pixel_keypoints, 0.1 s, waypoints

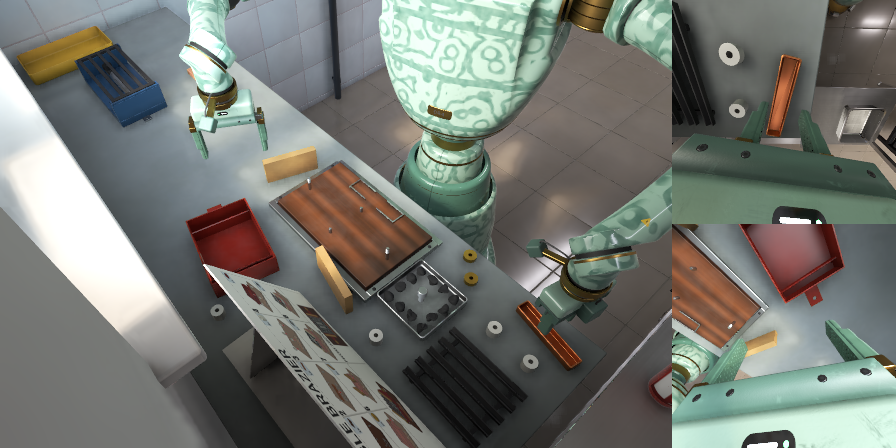R -206 -155 953, 4 61 79, -99 15 -6, 110. L 387 169 824, 6 62 78, 89 -39 24, 43. Base. Camera 828, -5 -62 -78

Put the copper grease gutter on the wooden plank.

R385313500430378501366392500 L741591503
